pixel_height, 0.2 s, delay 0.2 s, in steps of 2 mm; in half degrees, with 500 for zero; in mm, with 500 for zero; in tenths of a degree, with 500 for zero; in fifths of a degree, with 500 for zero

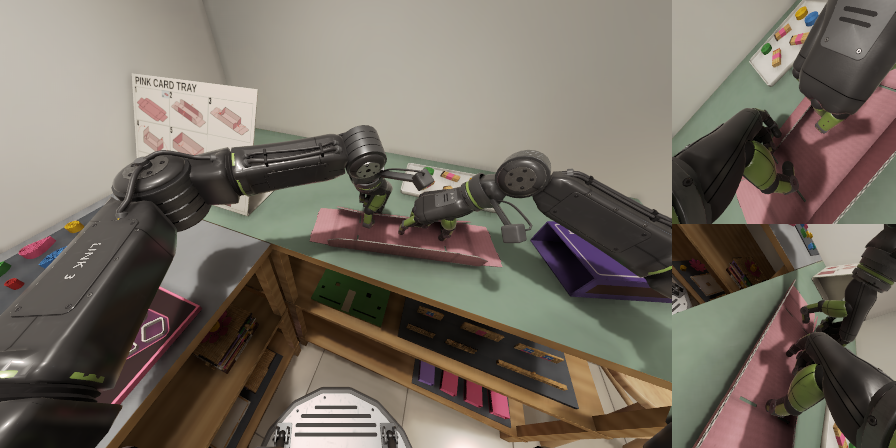R 204 391 357, 6 98 21, -98 1 20, 52, tips 13 2 124, 12 95 124, 6 44 73, -10 41 65, -21 39 59. L 94 381 398, -6 99 -12, -48 -13 -87, 25, tips 16 -19 107, 16 -75 107, 6 -43 74, -10 -40 66, -21 -39 60. Base. Head 0 45. Camera 1206, 0 70 71, 100 0 0

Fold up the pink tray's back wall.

R421239399497500495502t502498500i503498501m500500500r500500500l500500500 L373222409499500500498t499500500i501504499m500500500r500500500l500500500 B500500500
